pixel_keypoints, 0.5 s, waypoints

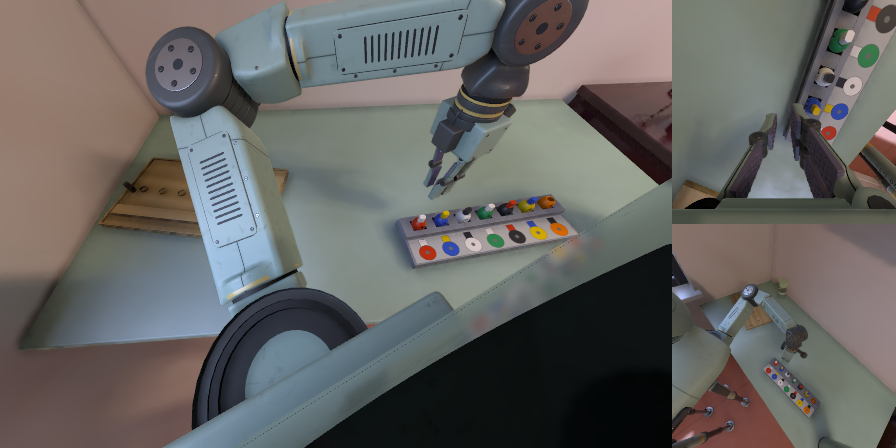R 195 -79 434, 0 54 84, 46 75 -48, 18. Base. Head -27 57. Camera 428, 0 -54 -84

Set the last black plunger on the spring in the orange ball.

R496346527490421516503437525 B500500500
